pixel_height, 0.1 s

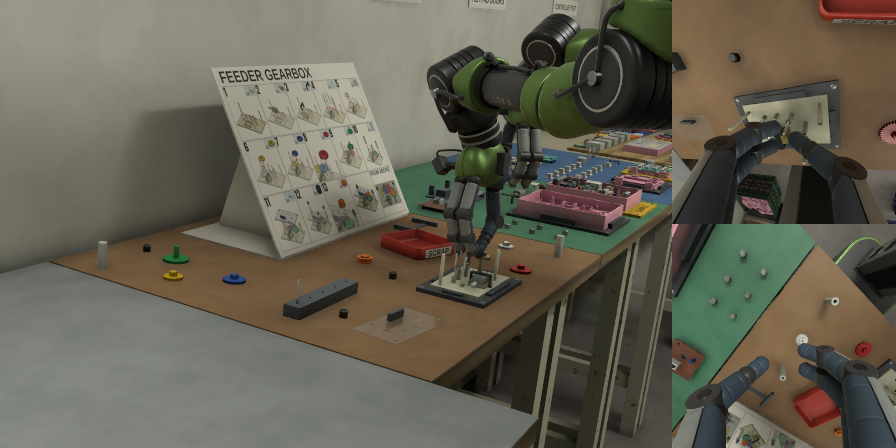R 326 274 1502, 1 100 0, 25 -1 -97, 31, tips 0 -25 146, 12 23 147, -12 23 146. L 226 332 1245, -5 96 -29, 74 23 63, 9, tips 0 13 146, 12 -12 147, -12 -12 147. Base. Camera 391, 2 25 97, 100 -9 0

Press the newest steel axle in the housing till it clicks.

R513174118500500500501t500500500i500500500m500500500 L473240066511494496501t500500500i500499500m500501500 B500500500
